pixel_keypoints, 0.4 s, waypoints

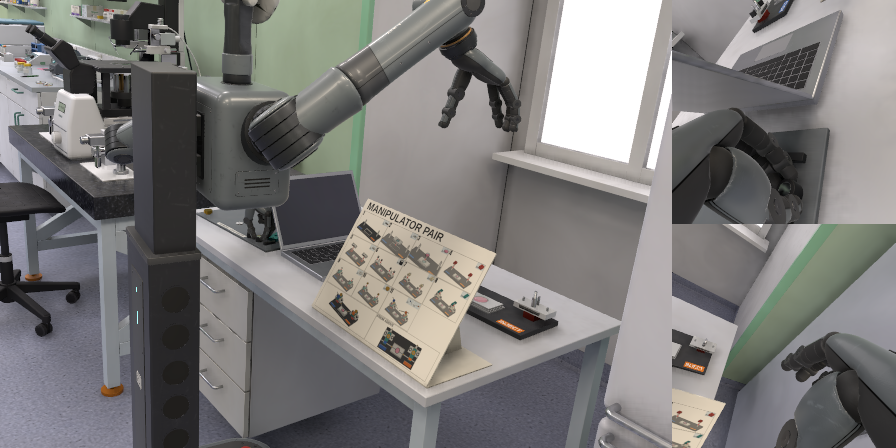R 250 -185 1217, -7 95 31, 95 -3 31, 96, tips 17 -13 122, 29 106 123, 6 107 125, -18 107 121. L -236 34 2067, -7 95 31, -98 -13 16, 12, tips 16 -32 123, 25 -60 125, 6 -61 124, -13 -40 64. Base. Camera 715, 7 -95 -31

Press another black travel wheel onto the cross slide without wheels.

R646245500t500500500i500500500m500500500r500500500 L423445500418501500424502501t504475491i499513495m500512495r500500495 B500500500
